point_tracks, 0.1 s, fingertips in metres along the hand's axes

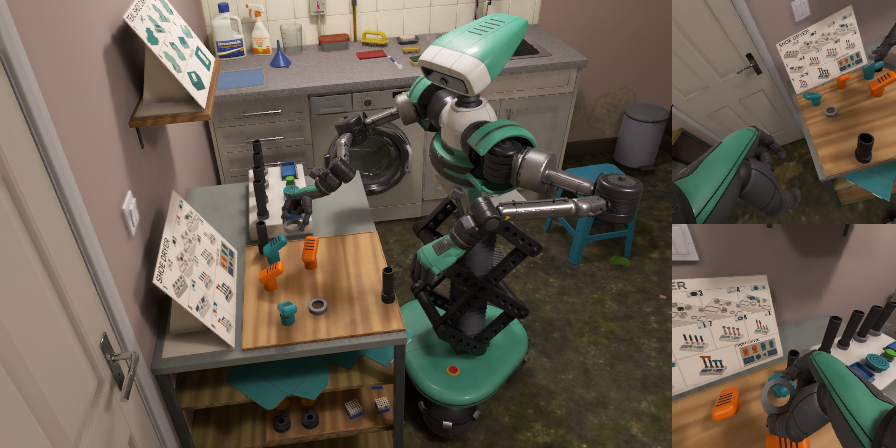R -127 -2 1653, -28 95 14, -80 -31 52, 32, tips 15 14 124, 15 79 126, 6 43 69, -10 41 61, -22 40 55. L 219 124 1328, -1 68 73, 95 -21 21, 29, tips 15 -16 125, 15 -77 126, 7 -44 74, -10 -41 66, -21 -39 59. Base. Camera 1118, -6 -81 -58
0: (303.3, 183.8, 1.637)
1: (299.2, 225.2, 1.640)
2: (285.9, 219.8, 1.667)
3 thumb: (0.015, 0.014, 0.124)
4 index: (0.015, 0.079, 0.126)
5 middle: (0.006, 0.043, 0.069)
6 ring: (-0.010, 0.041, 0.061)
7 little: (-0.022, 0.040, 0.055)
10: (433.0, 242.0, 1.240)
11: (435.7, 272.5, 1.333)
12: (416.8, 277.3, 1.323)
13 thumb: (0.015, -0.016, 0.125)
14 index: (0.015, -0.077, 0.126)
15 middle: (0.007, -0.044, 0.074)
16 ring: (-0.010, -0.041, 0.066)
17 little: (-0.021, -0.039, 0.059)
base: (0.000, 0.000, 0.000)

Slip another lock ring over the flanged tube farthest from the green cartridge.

0: (293.7, 169.6, 1.661)
1: (287.6, 209.6, 1.668)
2: (278.4, 206.0, 1.687)
3 thumb: (0.015, 0.017, 0.124)
4 index: (0.016, 0.075, 0.125)
7 little: (-0.021, 0.040, 0.055)
10: (433.0, 242.0, 1.241)
11: (435.8, 272.5, 1.334)
12: (416.8, 277.3, 1.323)
17 little: (-0.022, -0.039, 0.059)
